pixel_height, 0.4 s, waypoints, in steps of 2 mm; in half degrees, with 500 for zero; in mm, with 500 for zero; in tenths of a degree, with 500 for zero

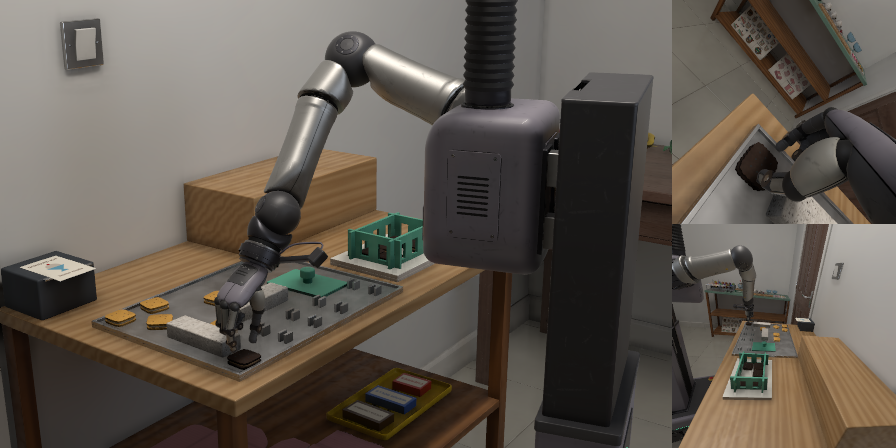R -146 578 1263, 0 100 -1, -63 -1 -78, 15, tips 13 20 104, 13 59 105, 5 36 63, -8 34 56. Base. Camera 1421, 0 30 95, 100 1 0

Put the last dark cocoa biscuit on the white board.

R243340421500500500501t500500500i500500500m500500500r501500500 B500500500
